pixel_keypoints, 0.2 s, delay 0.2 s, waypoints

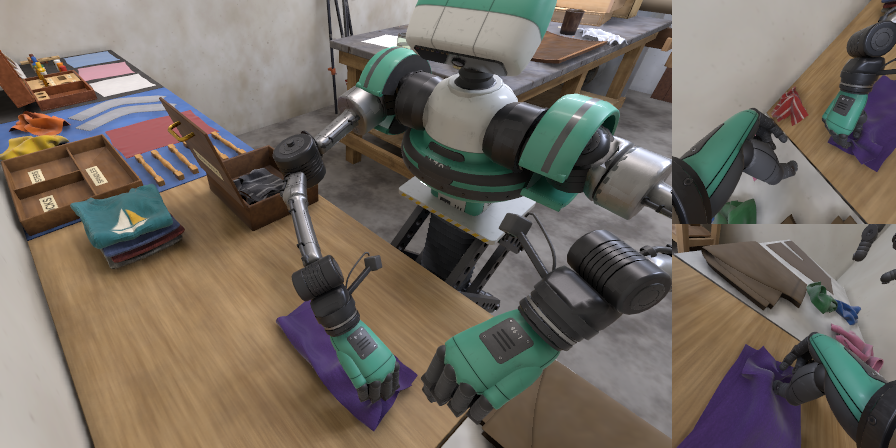R 71 272 641, 10 78 61, 65 42 -64, 9, tips 14 30 124, 15 63 125, 6 43 74, -10 40 66, -21 39 60. L 140 197 455, -9 75 66, 93 -17 32, 20, tips 15 -23 125, 15 -71 126, 6 -44 74, -10 -40 66, -21 -39 60. Base. Camera 641, 0 -78 -63

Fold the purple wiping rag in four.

R549688480543739485557760478t500496500i500504500m500500499r500500500l500500500 L648659500627734500600749500t500500500i500500500m500500500r500500499l500500500 B499499500
